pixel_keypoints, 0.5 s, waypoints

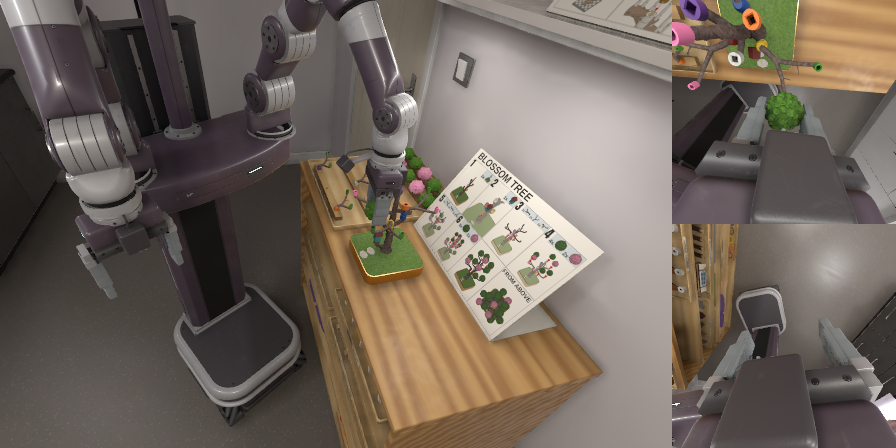R -308 75 553, -6 76 65, -71 42 -56, 94. L 89 -28 764, -8 76 64, 15 64 -75, 49. Base. Camera 701, 6 -76 -65

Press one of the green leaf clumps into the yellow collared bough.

R283481500 L545428527539508530533483519
